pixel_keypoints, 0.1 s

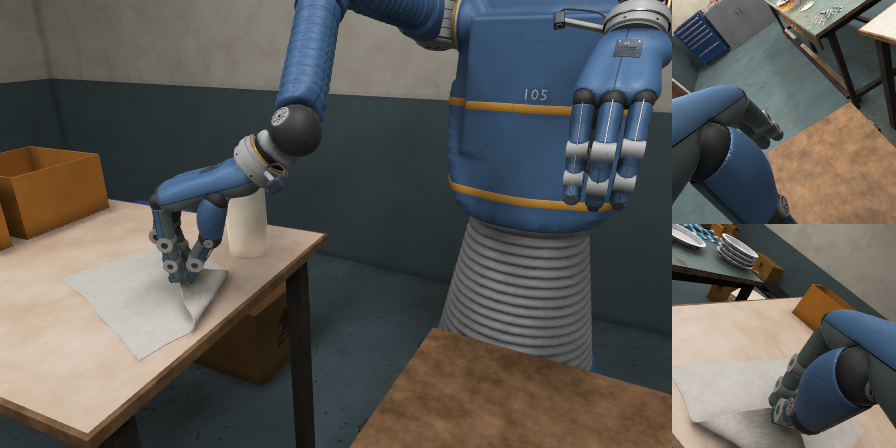R -267 76 857, -23 89 39, -97 -24 -2, 0, tips 26 64 199, 37 81 200, 7 80 199, -22 81 194. L 391 -76 770, 2 93 37, 50 -33 80, 154, tips 26 17 196, 37 -167 198, 7 -168 200, -22 -169 194. Camera 1209, -2 -93 -37

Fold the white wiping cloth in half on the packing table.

R319466523322561518312558521t501515495i499492497m500497499r500501500 L760307500752406500740448501
